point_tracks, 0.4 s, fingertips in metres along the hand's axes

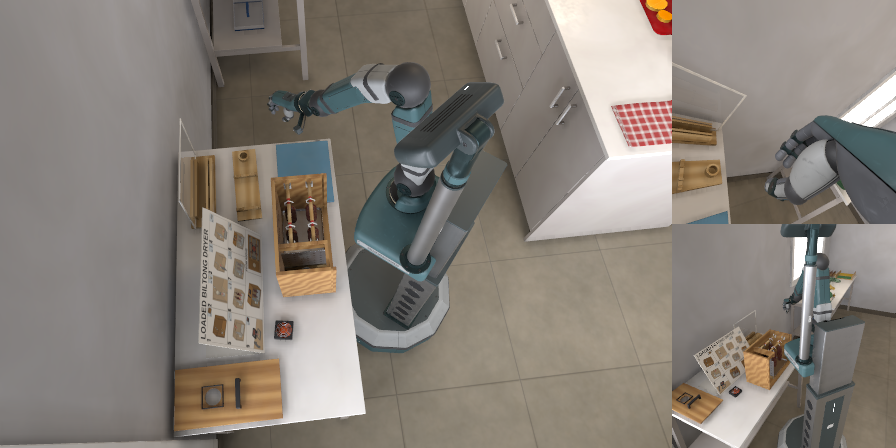R -181 -354 1573, -23 25 94, -76 -65 -1, 26, tips 15 26 124, 21 67 125, 4 67 125. Base. Camera 2426, 1 -40 -92
0: (283.7, 94.6, 1.460)
1: (284.2, 117.9, 1.573)
2: (273.3, 108.5, 1.572)
3 thumb: (0.015, 0.026, 0.124)
4 index: (0.021, 0.067, 0.125)
5 middle: (0.004, 0.067, 0.125)
base: (0.000, 0.000, 0.000)

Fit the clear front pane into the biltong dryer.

0: (247.0, 107.7, 1.459)
1: (253.8, 128.6, 1.574)
2: (240.5, 122.2, 1.572)
5 middle: (0.004, 0.068, 0.125)
